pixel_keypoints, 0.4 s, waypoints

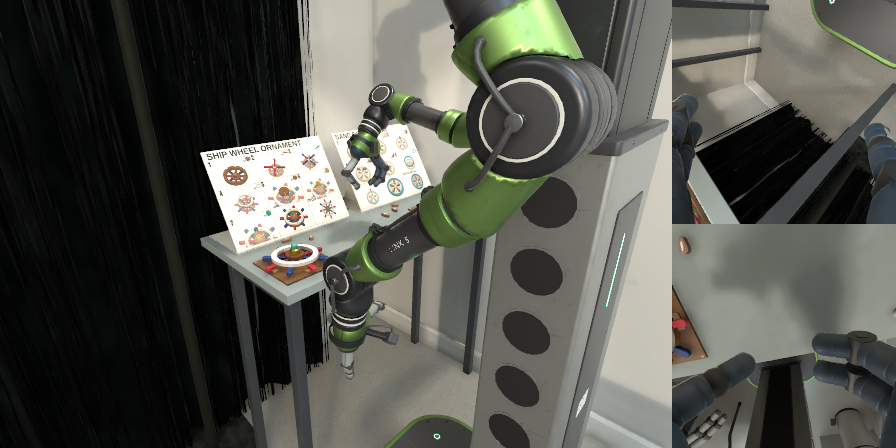R 83 -102 1038, 4 94 35, 83 -23 52, 40, tips 0 -29 129, 12 28 131, -12 28 131. L 56 234 761, 25 44 86, -39 86 -32, 126, tips 0 75 145, 12 -74 147, -12 -74 147. Base. Camera 1225, -4 -94 -35

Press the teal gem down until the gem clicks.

done
